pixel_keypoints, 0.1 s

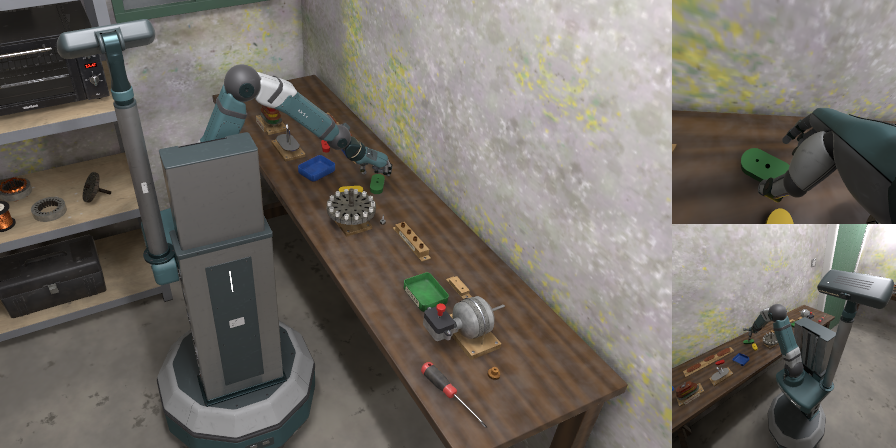R 133 -172 2088, 6 46 89, 99 9 -11, 43, tips 15 7 125, 15 87 125, 6 44 74. Base. Camera 2035, 0 -78 -63

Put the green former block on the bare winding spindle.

R540400511532426511548429511t500500500i500500500m500500500 B500500500
